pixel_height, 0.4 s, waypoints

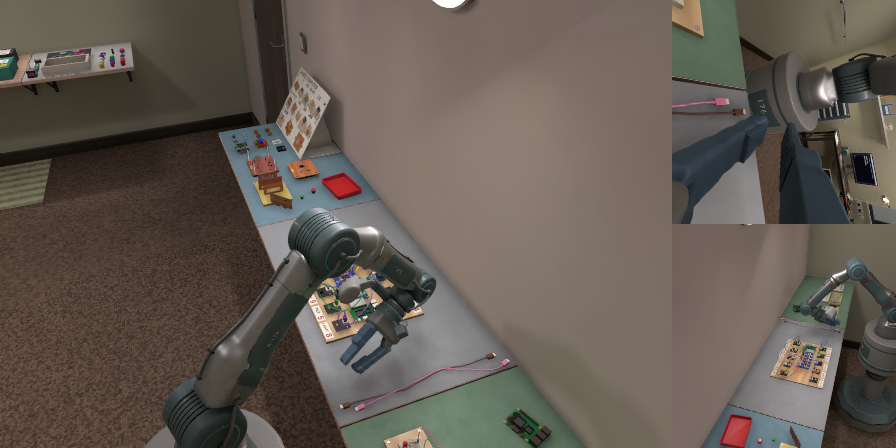R 1 955 777, -69 45 -57, -65 -73 21, 22. Base. Camera 1063, -2 58 81, 100 3 0

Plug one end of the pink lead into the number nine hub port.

R358377078466538484500 B500500500
